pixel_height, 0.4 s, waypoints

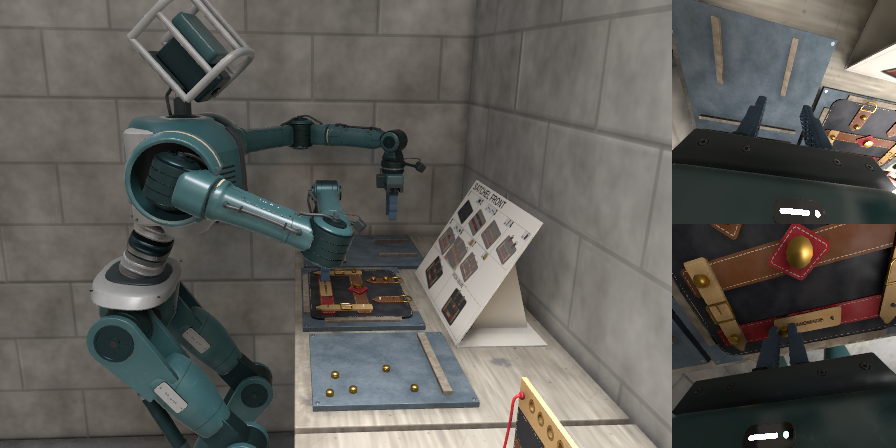R -19 503 1328, 0 100 0, 7 0 -100, 13. L 165 410 1588, 0 100 -1, 6 -1 -100, 48. Base. Camera 539, 0 27 96, 100 -2 0

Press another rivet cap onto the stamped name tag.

R324276029500500500494 L390212129500500500500 B500500500
